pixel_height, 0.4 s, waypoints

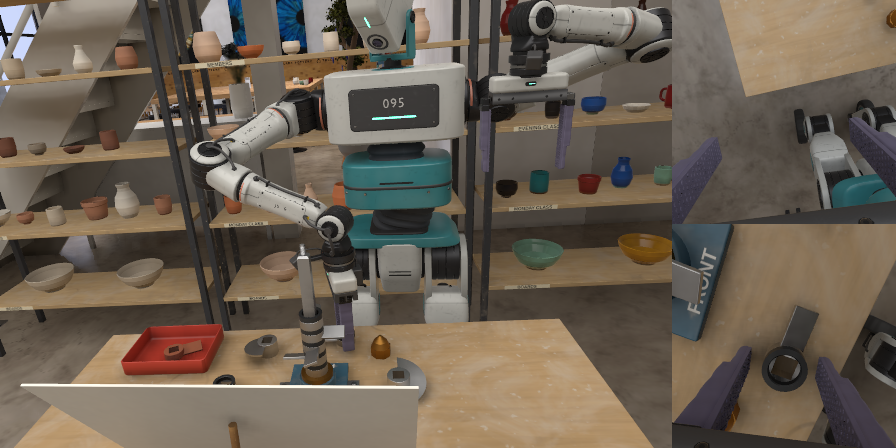R -27 569 824, 0 100 0, -17 0 99, 65. L 348 229 865, 0 100 0, -99 0 14, 128. Base. Camera 587, -3 35 94, 100 8 0

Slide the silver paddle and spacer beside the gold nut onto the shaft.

R344334018500499500465 L521162358 B500500500
